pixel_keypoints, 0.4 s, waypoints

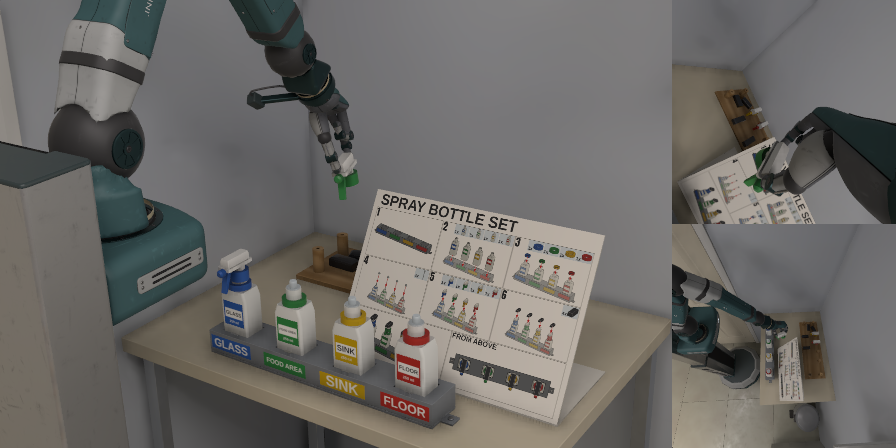R 10 -110 1691, 28 91 30, 31 -38 87, 34, tips 15 12 125, 15 77 126, 6 45 63. Base. Camera 889, -4 -93 -38

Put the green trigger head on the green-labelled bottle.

R485297500502406504509394496t500511499i501488499m500500500 B448500500
